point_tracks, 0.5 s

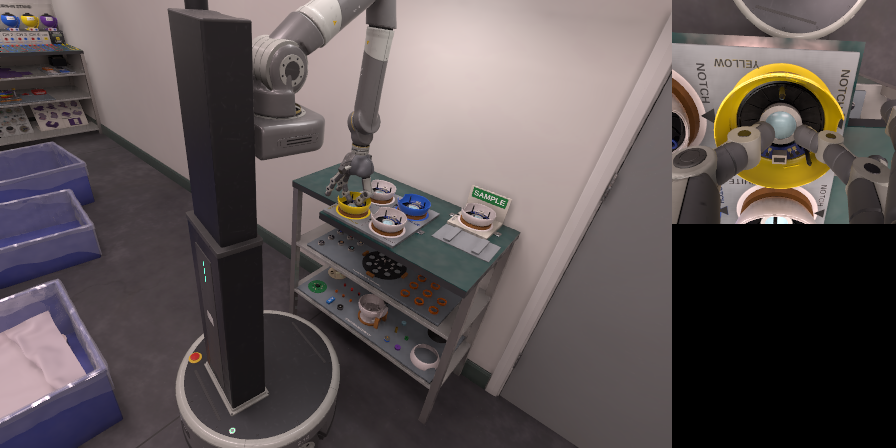R 63 -89 1322, -9 85 53, -74 -41 53, 17, tips 0 -21 175, 30 97 176, 0 20 177, -30 97 175. Base. Camera 674, 9 -84 -53
0: (356.9, 166.7, 1.259)
1: (356.9, 199.9, 1.312)
2: (348.9, 196.0, 1.332)
3: (0.000, -0.021, 0.175)
4: (0.030, 0.097, 0.176)
5: (0.000, 0.020, 0.177)
6: (-0.030, 0.097, 0.175)
base: (0.000, 0.000, 0.000)

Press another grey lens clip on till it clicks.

0: (362.9, 162.3, 1.234)
1: (360.7, 196.7, 1.284)
2: (356.2, 192.0, 1.311)
3: (0.000, -0.021, 0.176)
5: (0.000, 0.019, 0.178)
6: (-0.030, 0.096, 0.175)
